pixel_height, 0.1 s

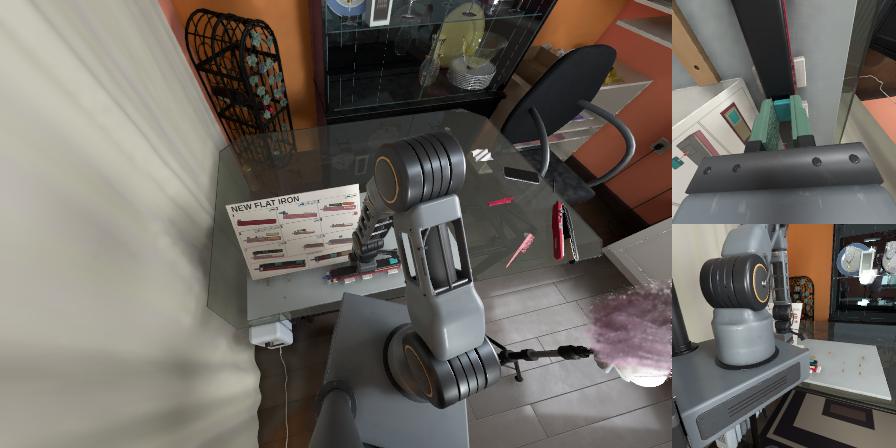R 89 755 300, 0 100 -1, 21 -1 -98, 17. Base. Head 12 58. Camera 828, 0 85 53, 100 0 0

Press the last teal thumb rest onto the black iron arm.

R360265070500500500483 B500500500
